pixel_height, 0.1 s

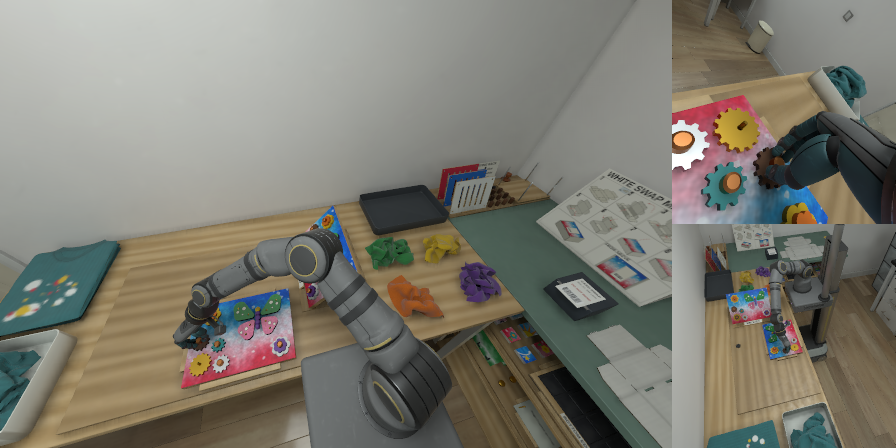R -392 694 202, 0 100 0, -89 0 -46, 13, tips 12 26 105, 18 50 105, 3 53 105. Base. Camera 748, 0 72 69, 100 0 0

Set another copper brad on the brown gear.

R196339061500500500508t500496500i500506500m500503500
